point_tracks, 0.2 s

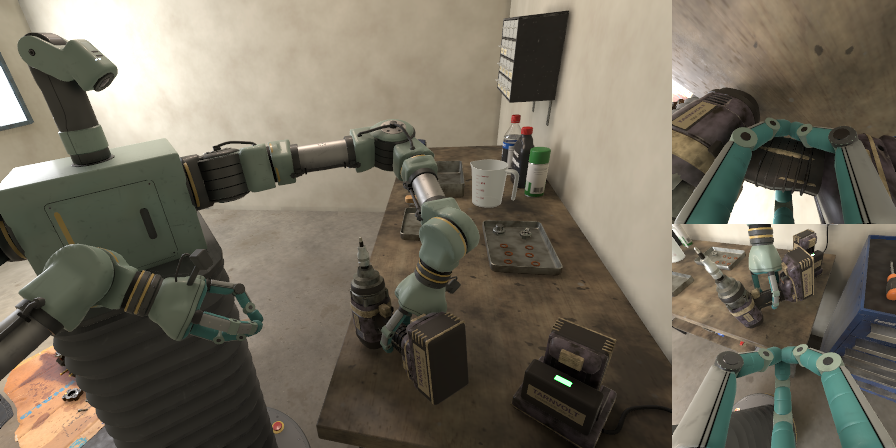R -129 159 561, 85 38 36, -14 83 -54, 0, tips 0 -10 143, 6 0 143, -6 1 143. L 129 227 694, -24 87 42, 87 39 -30, 21, tips 0 13 143, 7 6 144, -28 -17 147. Camera 596, -11 -88 -45
0: (175.0, 301.9, 0.519)
1: (254.4, 318.7, 0.567)
2: (251.0, 331.3, 0.556)
3: (0.000, -0.010, 0.143)
4: (0.006, 0.000, 0.143)
5: (-0.006, 0.001, 0.143)
10: (423.1, 291.0, 0.644)
11: (411.4, 345.5, 0.688)
12: (391.8, 335.2, 0.700)
13: (0.000, 0.013, 0.143)
14: (0.007, 0.006, 0.144)
15: (-0.028, -0.017, 0.147)

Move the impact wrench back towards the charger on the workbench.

0: (174.7, 301.5, 0.519)
1: (255.8, 311.9, 0.573)
2: (248.8, 337.8, 0.551)
3: (0.000, 0.009, 0.131)
4: (-0.018, -0.012, 0.122)
5: (0.017, -0.011, 0.123)
10: (444.2, 272.6, 0.650)
11: (424.3, 325.6, 0.696)
12: (412.5, 318.5, 0.705)
13: (0.000, -0.005, 0.132)
14: (-0.024, 0.014, 0.118)
15: (0.005, 0.002, 0.127)
